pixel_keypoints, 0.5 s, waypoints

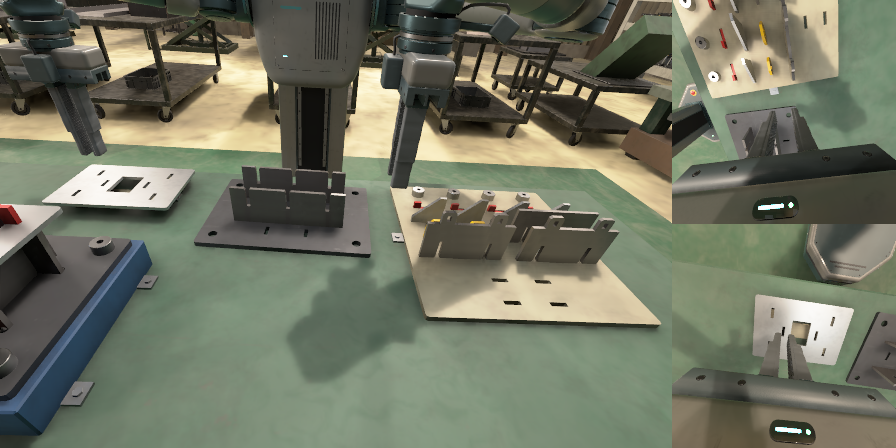R -450 -142 594, -5 80 59, 100 4 3, 13. L 94 -76 485, -7 80 60, -2 60 -80, 28. Camera 358, 6 -80 -60

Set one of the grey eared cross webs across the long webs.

R228281500248384500266385500 L668344489643476489632451490
